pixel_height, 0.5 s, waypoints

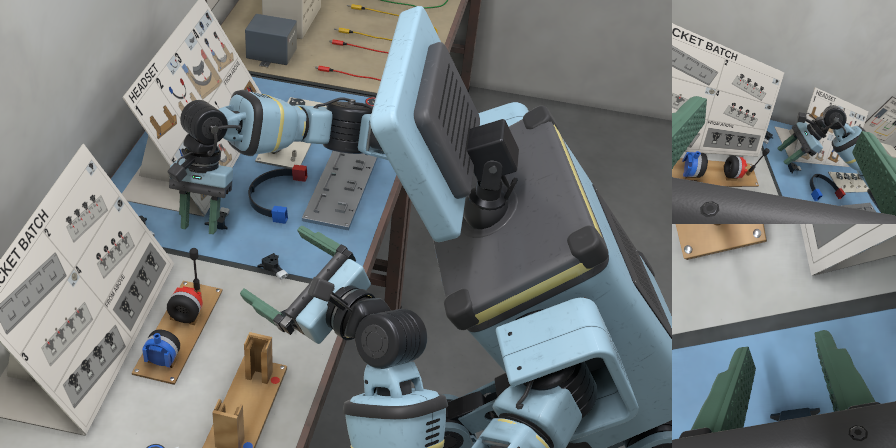R -229 1284 1466, -7 95 -30, -97 0 24, 46. L -51 957 1009, -72 7 69, 63 -36 69, 110. Base. Camera 1350, 2 66 75, 100 -3 0

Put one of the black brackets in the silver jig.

R217201057500506500500 L278265393 B500500500
